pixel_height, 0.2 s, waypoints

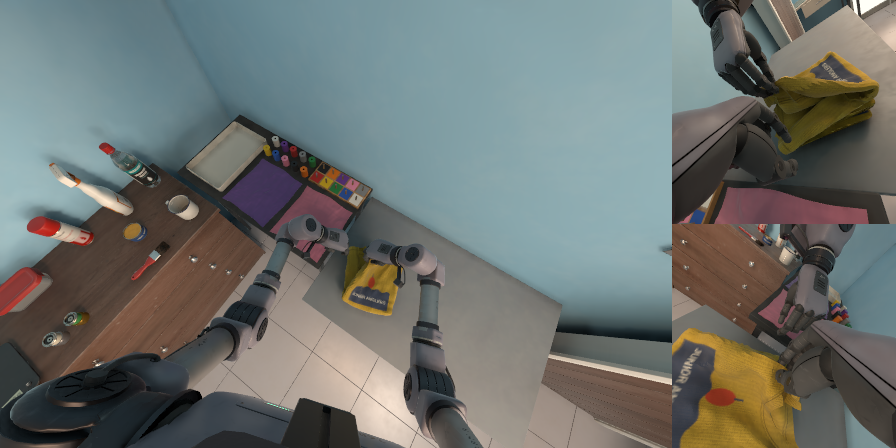R 136 828 174, -3 100 -5, -84 0 54, 0, tips 16 46 121, 22 61 126, 5 59 126, -11 53 122, -29 53 110. L 9 859 221, 5 100 -1, -99 5 12, 14, tips 15 -26 124, 22 -66 125, 5 -44 74, -11 -40 65, -27 -37 59. Base. Camera 991, 0 93 36, 100 0 0

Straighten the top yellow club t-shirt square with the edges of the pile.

R372261163502500502500t504528484i498475489m500487494r500499500l500501500 L338249132499496501501t500499500i499502500m500500499r500500501l500500500 B500500500
